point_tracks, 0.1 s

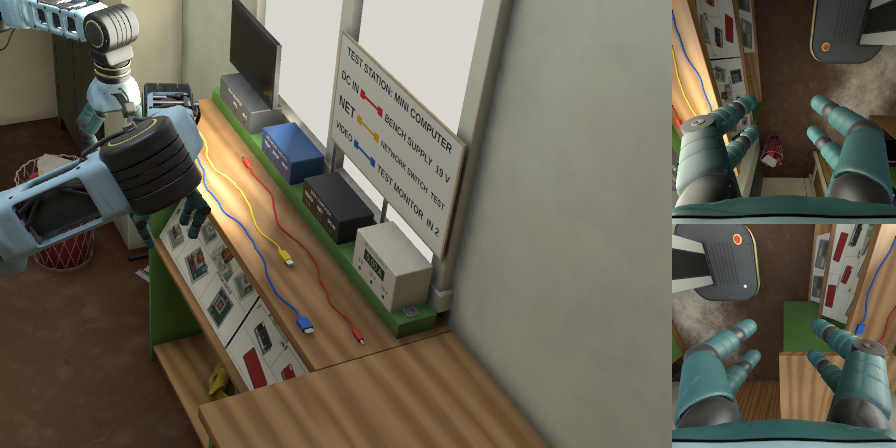R -263 8 1572, -10 80 59, 88 -21 43, 52, tips 19 -35 131, 19 34 131, -19 34 131, -19 -35 131. L -383 -139 1751, -10 80 59, -88 21 -43, 53, tips 19 34 131, 19 -35 131, -19 -35 131, -19 34 131. Base. Camera 1168, 10 -80 -59
0: (166.8, 163.8, 1.501)
1: (144.5, 233.0, 1.556)
2: (188.7, 223.3, 1.587)
3: (0.019, -0.035, 0.131)
4: (0.019, 0.034, 0.131)
5: (-0.019, 0.034, 0.131)
6: (-0.019, -0.035, 0.131)
10: (112.2, 82.3, 1.680)
11: (94.0, 146.9, 1.735)
12: (134.7, 139.6, 1.766)
13: (0.019, 0.034, 0.131)
14: (0.019, -0.035, 0.131)
15: (-0.019, -0.035, 0.131)
16: (-0.019, 0.034, 0.131)
base: (0.000, 0.000, 0.000)

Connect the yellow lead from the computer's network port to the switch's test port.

0: (166.6, 163.8, 1.501)
1: (144.3, 233.0, 1.556)
2: (188.6, 223.3, 1.587)
3: (0.019, -0.034, 0.130)
4: (0.019, 0.035, 0.131)
5: (-0.019, 0.035, 0.131)
10: (112.1, 82.3, 1.679)
11: (93.8, 146.9, 1.735)
12: (134.6, 139.6, 1.766)
13: (0.019, 0.035, 0.130)
base: (0.001, 0.001, 0.000)
